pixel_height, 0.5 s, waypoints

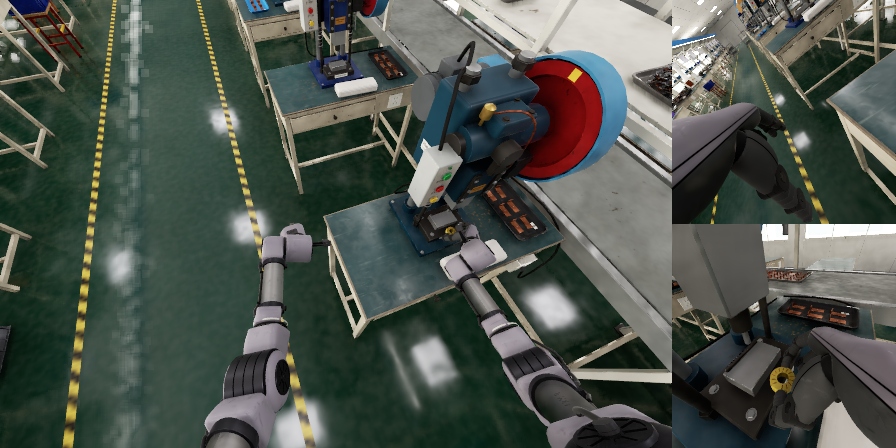R 422 839 435, -36 81 47, 85 8 51, 18, tips 16 23 109, 23 69 110, 5 45 63, -12 43 56, -28 41 51. L -122 824 381, 0 100 0, 35 0 -94, 96, tips 15 12 123, 26 -105 124, 5 -106 125, -16 -106 122, -40 -102 103. Camera 923, 0 87 49, 100 0 0

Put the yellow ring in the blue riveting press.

R444219078500501500485t501508498i499493497m500500500r500500501l500500500 L300243099
